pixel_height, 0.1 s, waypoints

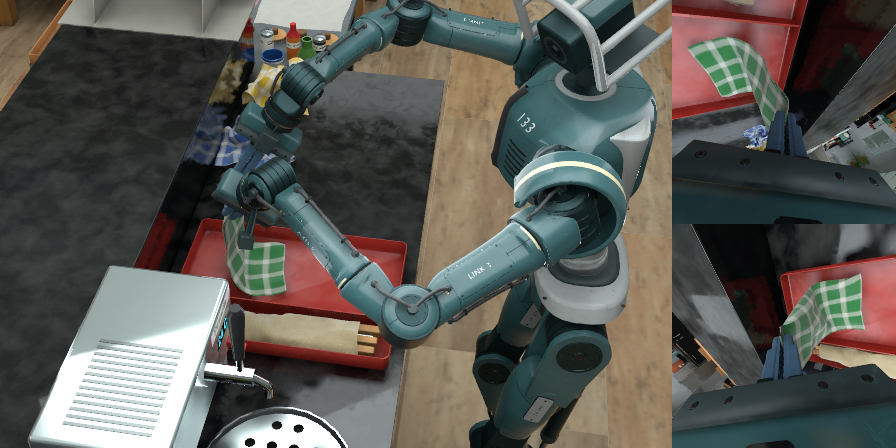R -159 1146 1412, -54 84 -9, 84 53 -12, 3. L -172 1162 1316, -40 76 51, -84 -53 13, 3. Base. Camera 1359, 1 67 74, 100 -1 0

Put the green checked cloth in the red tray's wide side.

R230176194500500499501 L219217179500500499501 B500500500
